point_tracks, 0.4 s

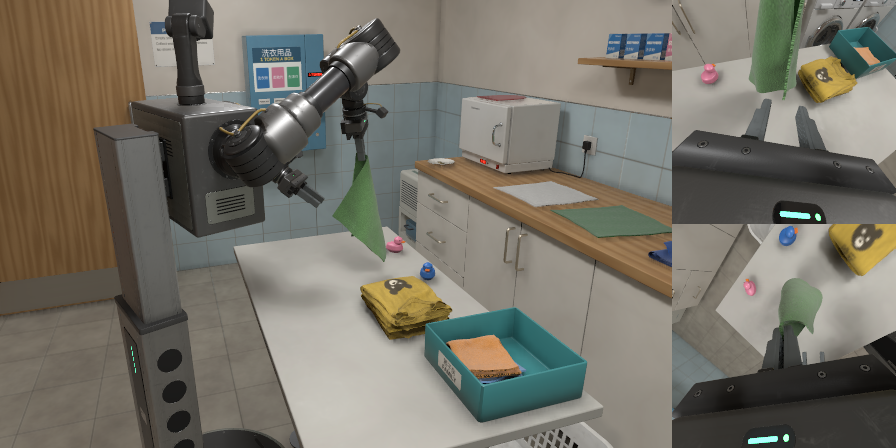R 77 -203 1569, 17 86 48, -20 50 -84, 3. L -56 -71 1623, 80 59 -3, -28 33 -90, 35. Base. Camera 1533, -2 -94 -34
0: (354.7, 116.2, 1.512)
1: (361.3, 153.3, 1.579)
2: (360.1, 156.3, 1.560)
10: (285.7, 177.0, 1.627)
11: (314.0, 202.7, 1.598)
12: (319.6, 197.5, 1.648)
base: (0.000, 0.000, 0.000)

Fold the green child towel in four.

0: (354.1, 116.3, 1.513)
1: (361.2, 153.6, 1.577)
2: (359.8, 156.2, 1.561)
10: (286.4, 176.3, 1.621)
11: (314.6, 202.4, 1.593)
12: (320.2, 197.1, 1.643)
